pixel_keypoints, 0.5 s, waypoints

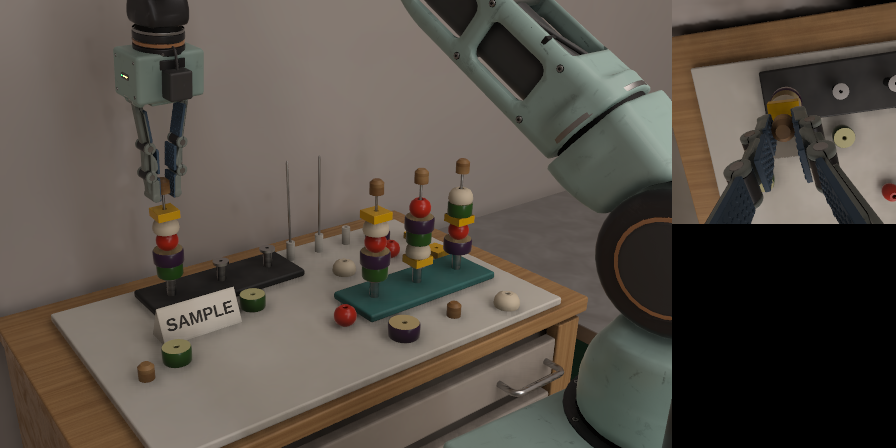R -232 -55 1001, -8 89 45, 73 -26 63, 18. Base. Camera 517, 0 -93 -37

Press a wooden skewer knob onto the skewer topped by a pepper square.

R324299498310436493343423502 B500500500
